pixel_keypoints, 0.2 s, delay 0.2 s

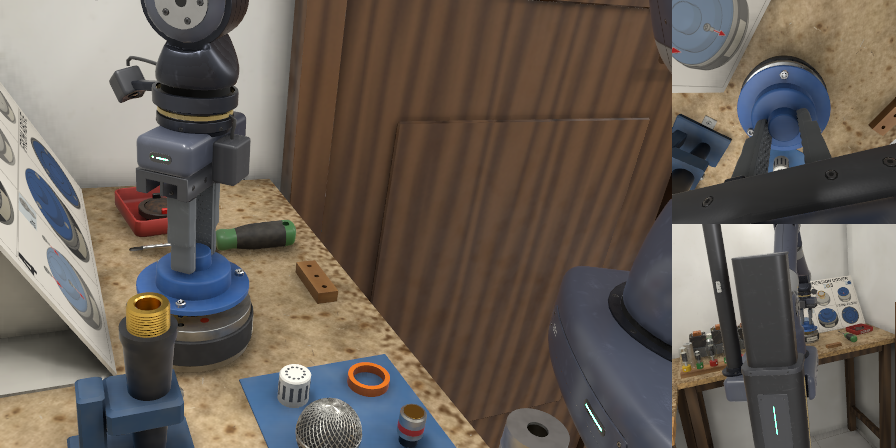R -131 23 607, -10 90 42, 29 -38 88, 29. Camera 392, 11 -90 -42

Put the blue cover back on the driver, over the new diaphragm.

R361358505348559511370531499
